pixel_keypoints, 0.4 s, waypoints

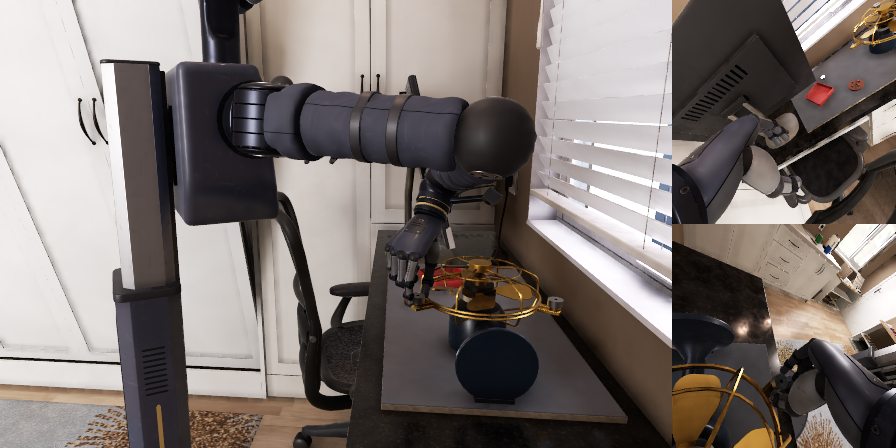R 142 123 826, 2 97 23, -69 18 -70, 16, tips 15 25 124, 15 68 125, 6 43 74, -10 40 66, -21 39 59. L -46 -185 1352, 2 97 23, -100 0 8, 56, tips 15 -11 125, 24 -82 125, 6 -82 125, -10 -40 66, -22 -39 59. Base. Camera 454, -2 -97 -23

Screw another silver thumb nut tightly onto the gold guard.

R581504500585600497575607503t500503500i500495500m500500500r500500500l500500500 L482338500469402500498402500t500500500i500500500m500500500r500500500l500500500 B500500500
